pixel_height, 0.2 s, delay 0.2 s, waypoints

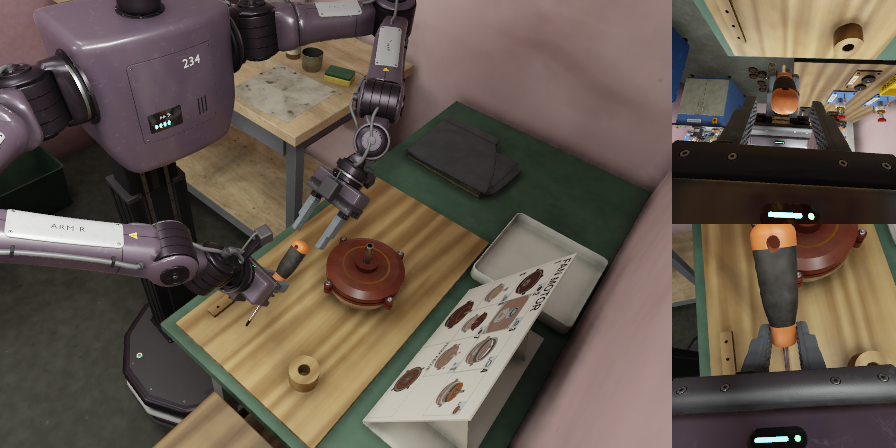R -54 765 573, 47 74 47, 70 1 -72, 25. L 7 689 633, -50 71 -49, 70 0 -72, 55. Base. Camera 924, 6 72 69, 100 -8 0

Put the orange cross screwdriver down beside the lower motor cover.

R285285148500524514475 L346209237517500483500 B500500500
